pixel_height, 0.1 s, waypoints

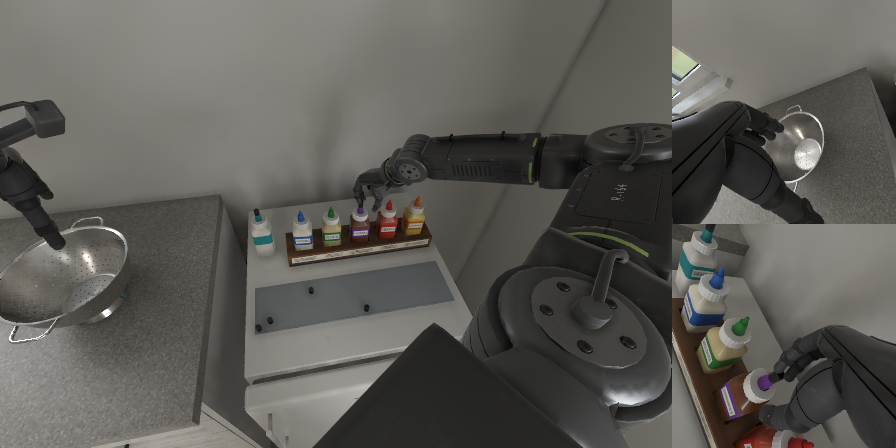R 79 506 541, -1 100 0, -65 0 76, 33, tips 12 17 105, 20 62 105, 5 62 105, -8 34 53, -18 33 48. L -329 243 239, 0 100 0, 67 0 -75, 81, tips 13 10 103, 18 -89 104, 3 -90 105, -11 -90 102, -24 -88 86. Base. Head -42 47. Camera 691, 0 73 68, 100 0 0

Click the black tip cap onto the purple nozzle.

R367206173500499500501t500499500i500500500m501500500r500500502l500500502 L044215448 B501500500 E500499
